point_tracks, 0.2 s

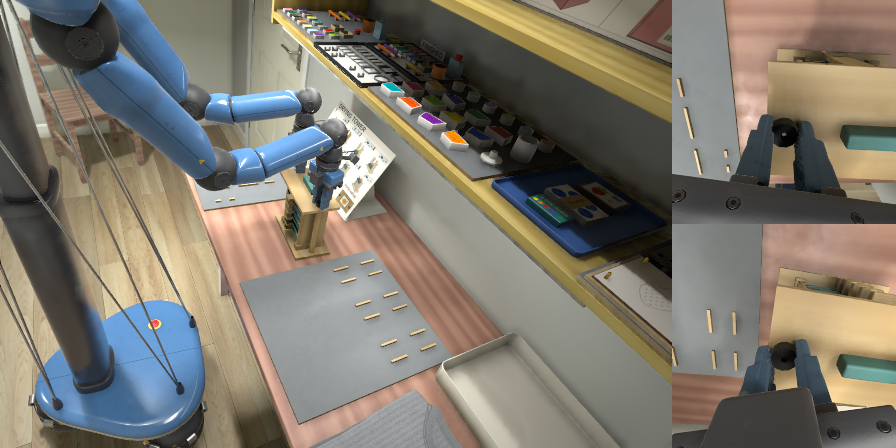R -44 -65 1216, -17 75 64, -68 -56 48, 23. L -116 -184 1336, -17 75 64, 27 66 -70, 23. Base. Camera 954, 17 -75 -64
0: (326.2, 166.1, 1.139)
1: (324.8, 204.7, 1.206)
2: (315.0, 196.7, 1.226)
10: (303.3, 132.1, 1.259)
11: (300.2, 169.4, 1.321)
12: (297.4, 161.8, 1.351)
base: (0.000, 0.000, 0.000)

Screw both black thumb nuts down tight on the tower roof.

0: (326.0, 166.0, 1.138)
1: (326.4, 206.0, 1.201)
2: (313.1, 195.3, 1.229)
10: (303.4, 131.9, 1.259)
11: (300.8, 170.6, 1.315)
12: (297.0, 160.3, 1.356)
